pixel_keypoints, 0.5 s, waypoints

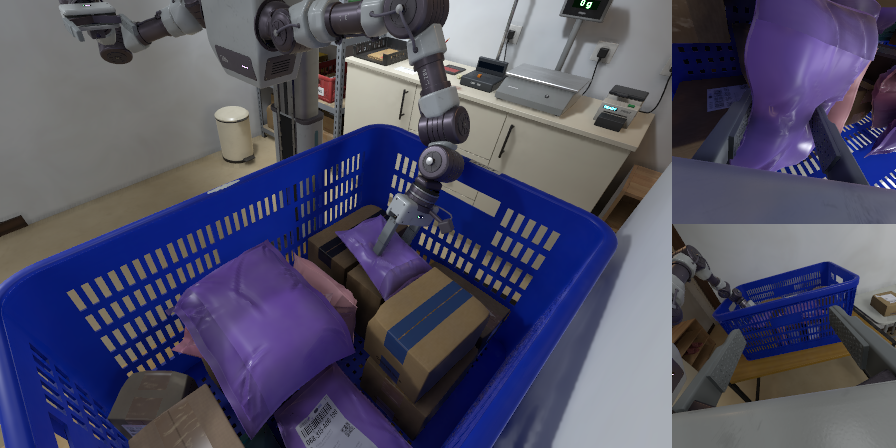R -532 -447 802, 67 59 -46, -73 41 -54, 104. L 120 63 795, -42 82 40, -75 -6 -66, 64. Camera 791, 4 -76 -65

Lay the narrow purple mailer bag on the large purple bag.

R254189499 L579467489546533509565531490
